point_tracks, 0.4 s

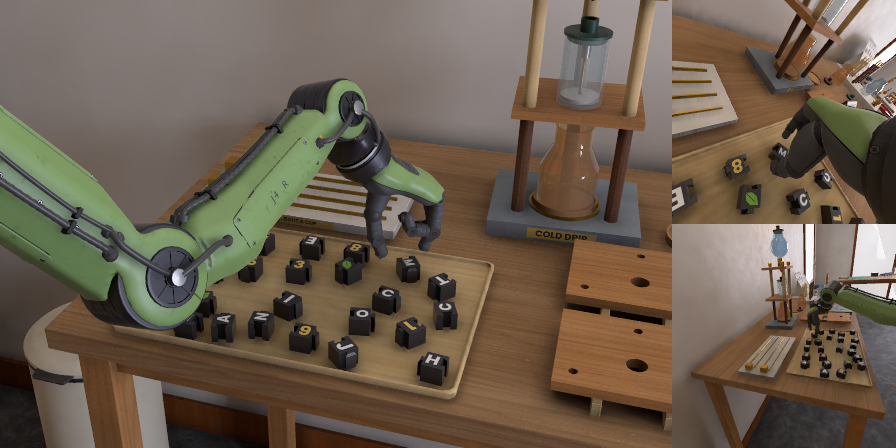R 83 25 1079, -1 87 50, 95 -15 27, 25, tips 15 19 124, 15 75 126, 6 43 75, -10 40 66. Base. Camera 596, 0 -87 -49
0: (407.1, 155.7, 1.019)
1: (385.2, 246.3, 1.073)
2: (419.3, 240.6, 1.085)
3: (0.015, 0.019, 0.124)
4: (0.015, 0.075, 0.126)
5: (0.006, 0.043, 0.075)
6: (-0.010, 0.040, 0.066)
base: (0.000, 0.000, 0.000)

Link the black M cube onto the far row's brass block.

0: (410.4, 162.5, 1.024)
1: (391.2, 252.2, 1.078)
2: (420.2, 247.1, 1.089)
3: (0.015, 0.023, 0.125)
4: (0.015, 0.070, 0.126)
